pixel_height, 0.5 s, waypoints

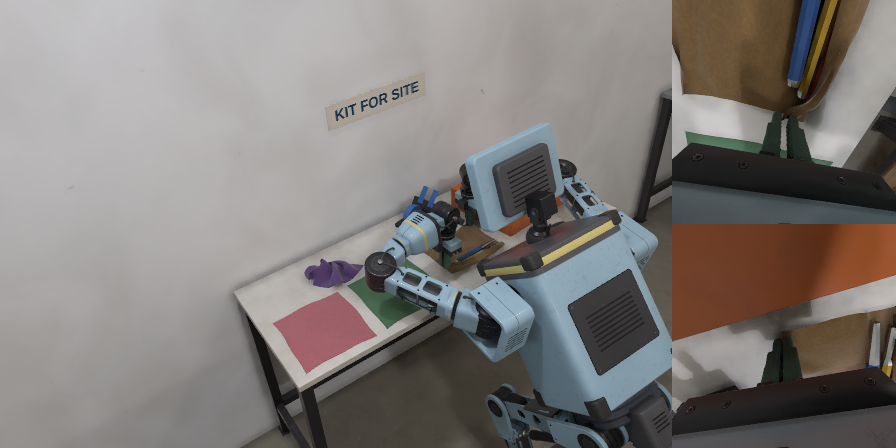R 356 1186 1645, 0 100 -1, 53 -1 -85, 2. L 225 1185 1414, -2 100 0, 52 1 -86, 9. Base. Camera 1213, -7 56 82, 99 13 0

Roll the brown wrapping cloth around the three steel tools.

R469221027500500500499 L444262028500500500507
